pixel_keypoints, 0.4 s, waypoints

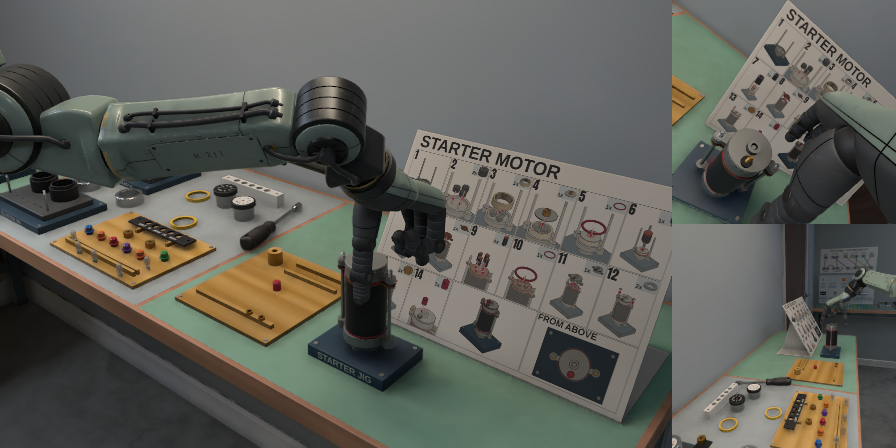R 74 58 879, 4 90 44, 69 -34 64, 70, tips 20 -6 149, 20 114 151, 8 52 90, -13 48 80. Base. Camera 580, -1 -91 -42

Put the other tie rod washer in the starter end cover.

R552434505538582510572552494t500518500i500487499m500500500r500500499 B500500500
